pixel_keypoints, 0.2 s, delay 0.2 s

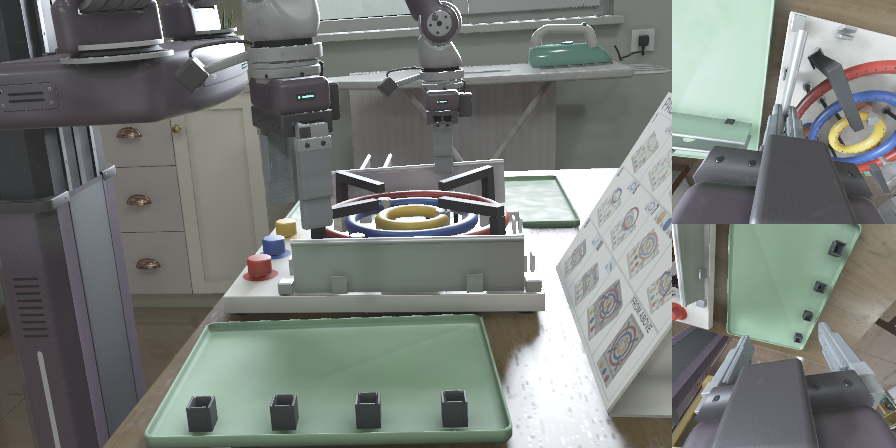R -38 -21 730, 7 96 28, 39 23 -89, 94. L 176 -97 1213, 6 96 26, -15 27 -95, 8. Base. Camera 383, -7 -96 -28

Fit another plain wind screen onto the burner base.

R450283500 L604319505607430508606427502 B500500500
